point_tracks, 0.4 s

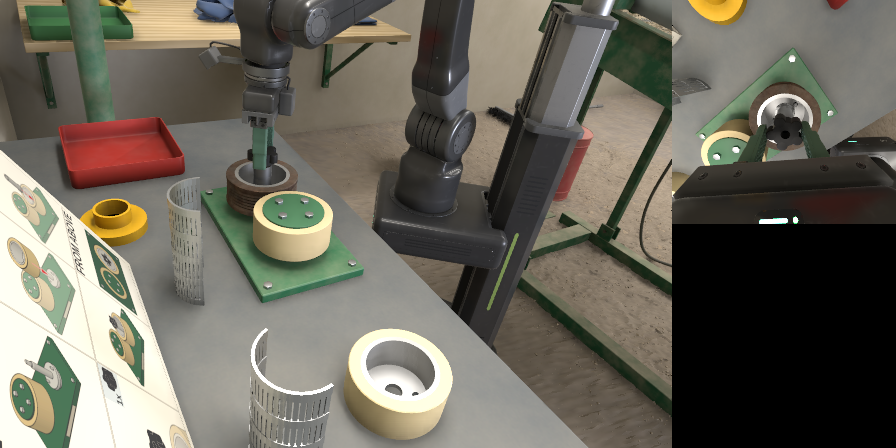R -119 -115 817, -11 82 56, 8 -55 83, 47. Camera 494, 11 -82 -56
0: (264.7, 81.1, 0.750)
1: (258.0, 162.2, 0.789)
2: (266.1, 144.4, 0.845)

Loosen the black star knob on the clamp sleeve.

0: (265.3, 81.4, 0.751)
1: (257.4, 164.6, 0.783)
2: (267.8, 142.6, 0.852)
